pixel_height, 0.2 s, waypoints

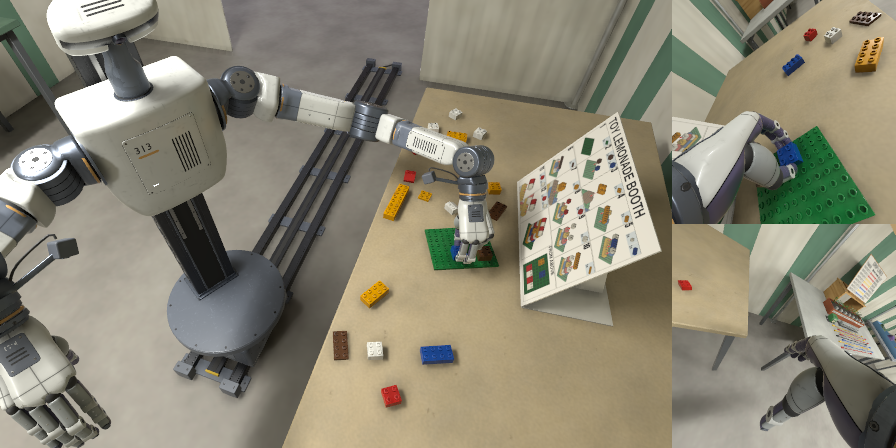R -370 565 188, 0 100 0, 64 0 -77, 96, tips 15 -12 123, 21 106 124, 4 106 125, -13 107 122, -28 104 102. L 277 801 591, -1 100 0, -5 0 100, 26, tips 15 -25 124, 23 -66 125, 7 -66 125, -10 -42 56, -22 -42 51. Base. Camera 838, -3 76 65, 100 3 0

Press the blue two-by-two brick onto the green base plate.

R083389273 L459250032501499500485t503471490i498515495m499515494r500500501l500500500 B500500500
